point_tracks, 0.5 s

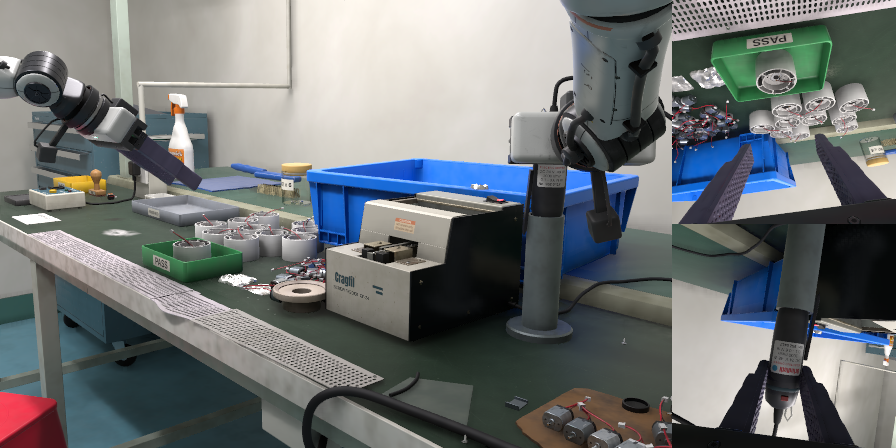R 255 -84 793, 13 -2 99, -99 -3 13, 37. L -258 -75 1104, 61 50 62, -65 -14 75, 75. Camera 292, 0 -98 -19
0: (573.3, 140.8, 0.674)
1: (575.7, 151.9, 0.789)
2: (526.0, 151.3, 0.796)
10: (120.0, 135.0, 1.030)
11: (165.3, 174.7, 1.140)
12: (192.9, 179.9, 1.069)

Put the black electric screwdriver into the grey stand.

0: (573.3, 141.3, 0.673)
1: (587.7, 152.0, 0.787)
2: (514.3, 151.2, 0.798)
10: (119.6, 134.6, 1.029)
11: (165.0, 174.3, 1.140)
12: (192.5, 179.5, 1.068)
